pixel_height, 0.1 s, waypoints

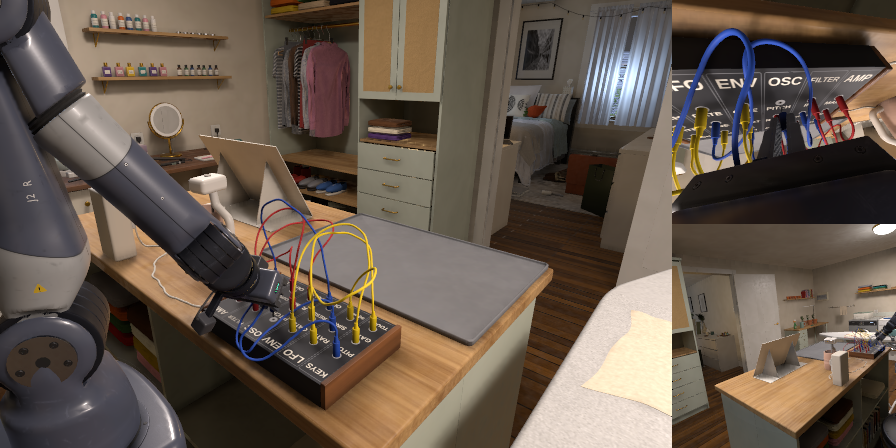R -121 384 644, 22 74 64, -94 0 33, 11. Base. Camera 470, 0 34 94, 100 1 0

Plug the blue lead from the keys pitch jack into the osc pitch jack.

R269303083500500500489 B500500500
